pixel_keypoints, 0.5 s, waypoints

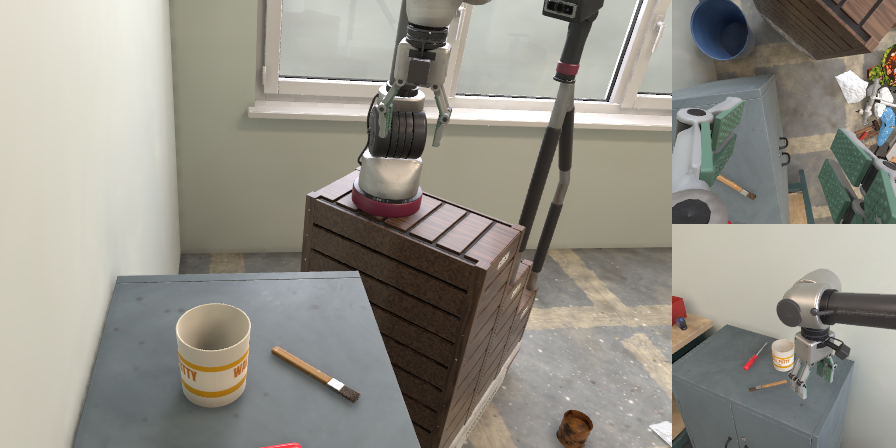R 129 -160 983, -8 86 50, 97 19 -17, 78. Camera 1536, 10 -86 -50

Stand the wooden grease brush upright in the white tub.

R550318453516422441565425470
